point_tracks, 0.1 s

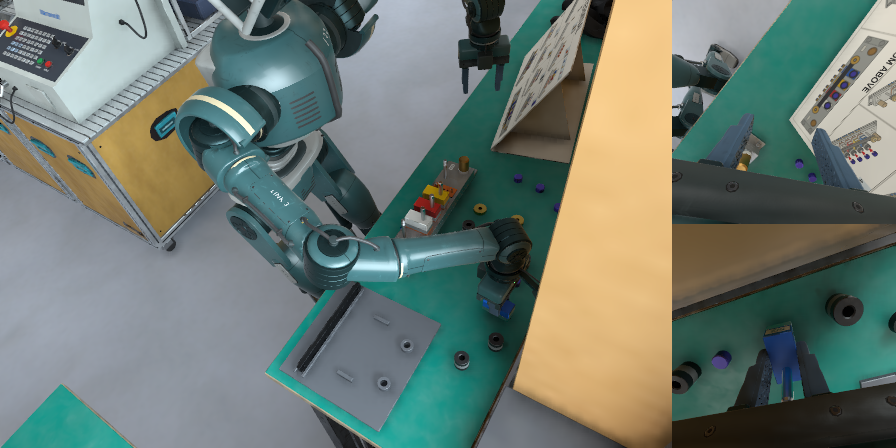R 326 157 1005, 18 62 76, -62 67 -40, 27. L 356 -337 1234, 17 62 76, 98 -5 -18, 64. Base. Camera 961, -17 -62 -76
0: (503.0, 268.5, 0.914)
1: (504.1, 293.1, 1.015)
2: (492.5, 310.6, 0.996)
10: (483.0, 41.1, 1.143)
11: (498.4, 83.4, 1.227)
12: (462.8, 86.8, 1.242)
base: (0.000, 0.000, 0.000)

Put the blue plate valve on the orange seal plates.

0: (504.4, 250.3, 0.879)
1: (504.4, 279.2, 0.978)
2: (494.4, 293.9, 0.962)
10: (482.8, 41.0, 1.143)
11: (498.2, 83.3, 1.226)
12: (462.6, 86.7, 1.242)
